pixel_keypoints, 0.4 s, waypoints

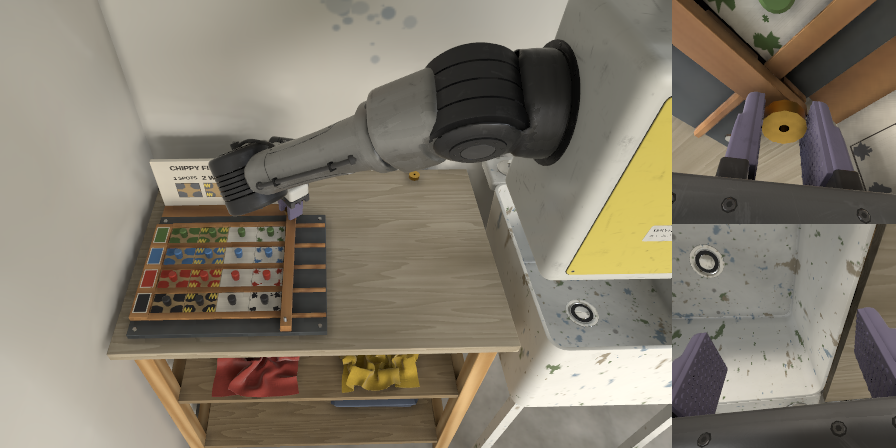R 561 9 963, -14 68 72, -95 10 -28, 94. L -113 -39 1210, -1 67 74, -61 -59 53, 29. Base. Camera 1743, 0 -67 -74

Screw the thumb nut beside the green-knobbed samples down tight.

R818438500 L451421500448465503461486497 B500500500
